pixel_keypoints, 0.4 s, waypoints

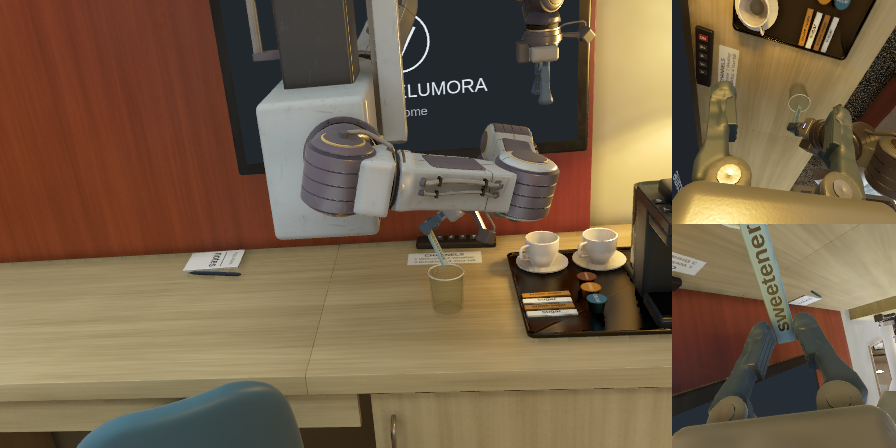R 183 0 1324, -52 51 69, -59 37 -72, 16. L 387 -247 1296, 11 92 38, -12 39 -91, 72. Base. Camera 708, -11 -92 -38

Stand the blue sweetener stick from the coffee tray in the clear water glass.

R651511510608540508600549512 L703206500 B500500500
